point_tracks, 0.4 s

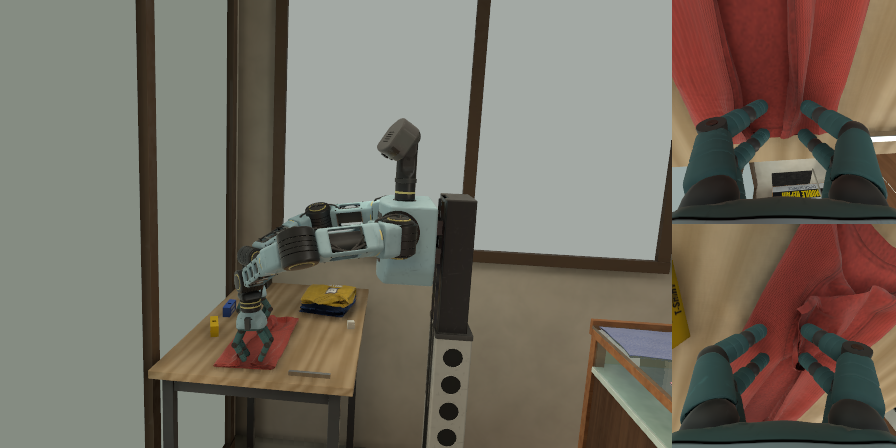R -271 323 1739, 3 98 19, 91 -11 39, 34, tips 19 -25 131, 19 25 131, -19 25 131, -19 -25 131. L -237 376 1495, 4 99 15, 99 -3 -11, 33, tips 18 25 131, 19 -25 131, -19 -24 131, -19 24 131. Base. Camera 1450, 4 -99 -16
0: (251.7, 285.1, 1.715)
1: (246.1, 320.8, 1.728)
2: (261.9, 317.9, 1.749)
3: (0.019, -0.025, 0.131)
4: (0.019, 0.025, 0.131)
5: (-0.019, 0.025, 0.131)
6: (-0.019, -0.025, 0.131)
10: (250.1, 313.5, 1.477)
11: (261.9, 353.5, 1.492)
12: (244.0, 353.5, 1.498)
13: (0.018, 0.025, 0.131)
14: (0.019, -0.025, 0.131)
15: (-0.019, -0.024, 0.131)
16: (-0.019, 0.024, 0.131)
base: (0.000, 0.000, 0.000)

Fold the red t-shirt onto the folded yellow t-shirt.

0: (251.8, 281.1, 1.701)
1: (243.9, 316.8, 1.712)
2: (260.4, 315.3, 1.729)
3: (0.019, -0.026, 0.131)
4: (0.019, 0.026, 0.131)
10: (245.6, 308.8, 1.472)
11: (255.5, 349.0, 1.492)
12: (237.1, 348.7, 1.492)
15: (-0.019, -0.025, 0.131)
